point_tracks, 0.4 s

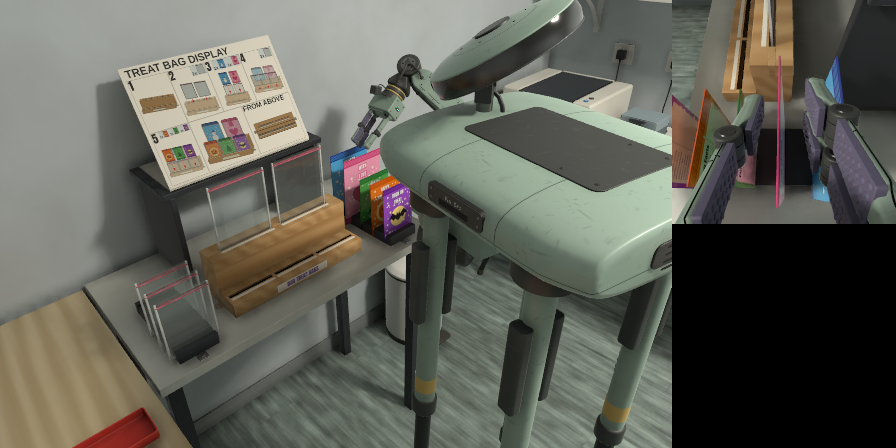R 80 -238 1524, -55 84 -6, -64 -37 67, 30. Base. Camera 862, -6 -85 -53
0: (385.6, 105.1, 1.531)
1: (369.0, 142.0, 1.507)
2: (357.0, 137.3, 1.541)
base: (0.000, 0.000, 0.000)

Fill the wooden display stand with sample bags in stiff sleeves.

0: (385.5, 109.1, 1.536)
1: (368.9, 146.0, 1.512)
2: (357.0, 141.2, 1.546)
